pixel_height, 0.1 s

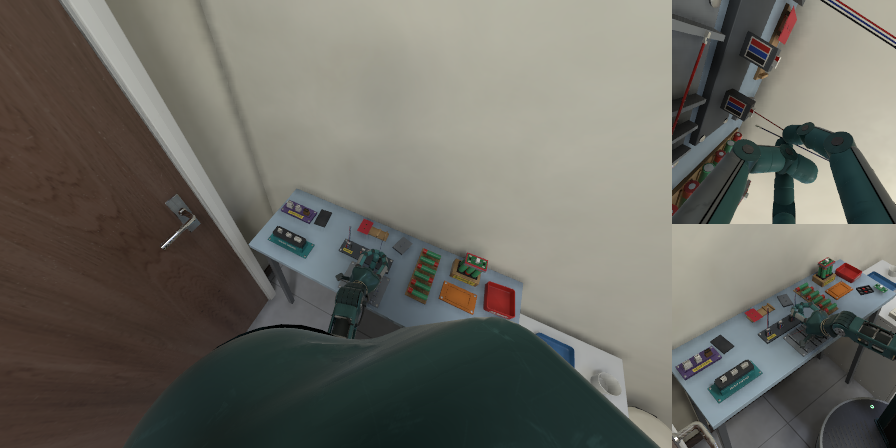R 143 740 391, 49 15 86, 9 -99 12, 9, tips 0 22 118, 7 4 150, -8 4 151. Base. Head -35 55. Camera 824, 0 82 57, 100 0 0

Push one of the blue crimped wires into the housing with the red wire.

R378252079501498497491t500500501i496498498m504498498 B500500500
